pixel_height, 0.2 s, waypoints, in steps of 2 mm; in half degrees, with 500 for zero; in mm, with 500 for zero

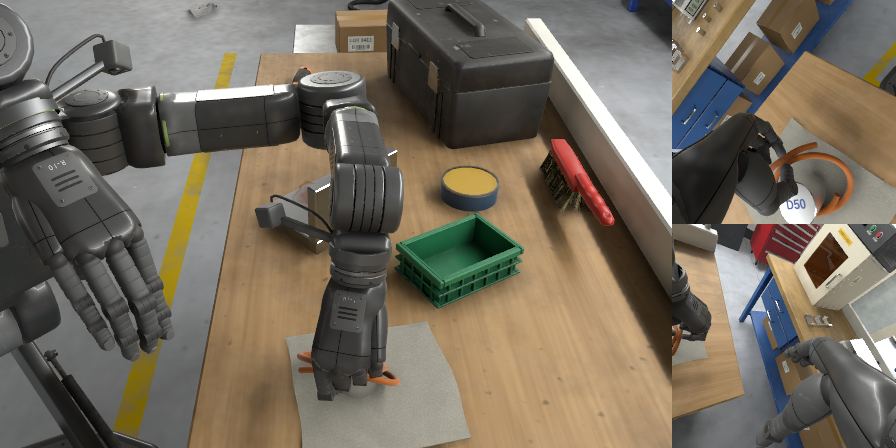R -189 404 457, 0 100 0, 73 0 -68, 96, tips 15 -12 123, 21 106 124, 4 106 125, -13 107 122, -28 104 102. L 4 614 563, 7 96 29, 23 -29 93, 3, tips 19 -33 107, 19 -58 107, 6 -45 64, -10 -42 58, -22 -41 52. Camera 1503, 0 58 81, 100 0 0

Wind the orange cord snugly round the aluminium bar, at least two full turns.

R117297549500500500500 L335388434514500496497t500497498i501504499m500500500r500500500l501501500
